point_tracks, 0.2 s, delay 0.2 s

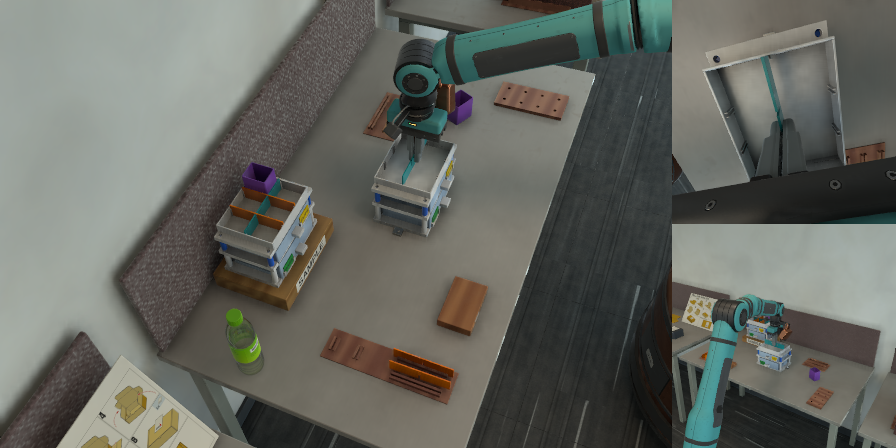R 165 -144 1470, 6 63 77, -91 -29 31, 1. Camera 1860, -8 -62 -78
0: (416.0, 110.0, 1.377)
1: (419.2, 155.0, 1.466)
2: (409.7, 152.4, 1.473)

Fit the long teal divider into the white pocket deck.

0: (415.4, 112.9, 1.379)
1: (418.8, 156.9, 1.470)
2: (409.8, 154.4, 1.476)
